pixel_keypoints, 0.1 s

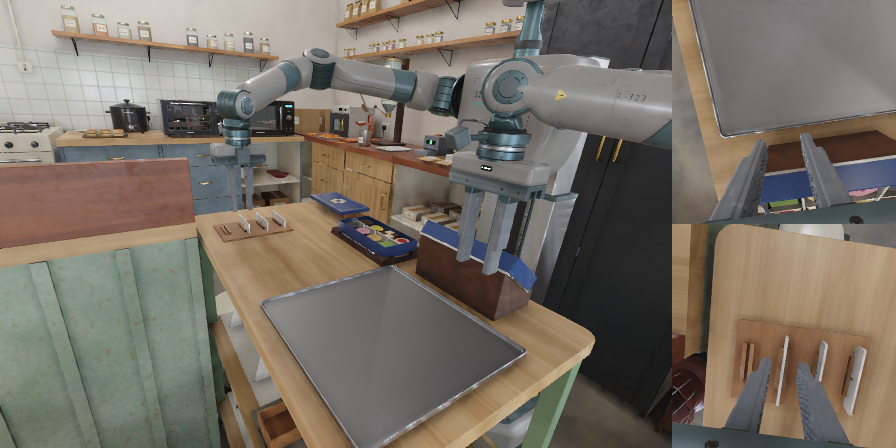R -257 -49 888, -5 93 35, 85 -15 50, 30. L 230 58 534, -4 94 35, -52 -32 79, 39. Base. Camera 345, 5 -93 -35

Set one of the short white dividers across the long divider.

R403414507 L654445500624541500655563500 B500500500
